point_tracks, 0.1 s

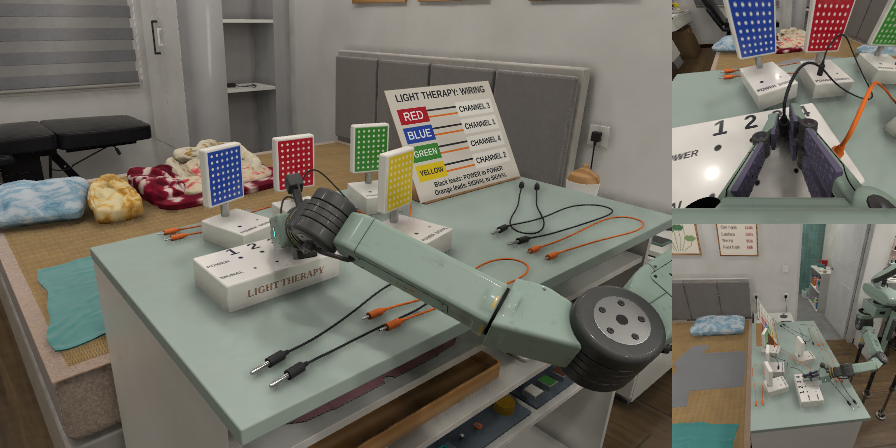R -94 17 936, -32 8 94, 93 -15 33, 12. Base. Camera 1272, 1 -93 -36
0: (299.8, 227.6, 0.823)
1: (273.2, 234.1, 0.931)
2: (290.9, 231.3, 0.941)
base: (0.000, 0.000, 0.000)

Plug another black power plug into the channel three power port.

0: (299.8, 226.7, 0.823)
1: (269.6, 235.2, 0.929)
2: (294.5, 231.3, 0.944)
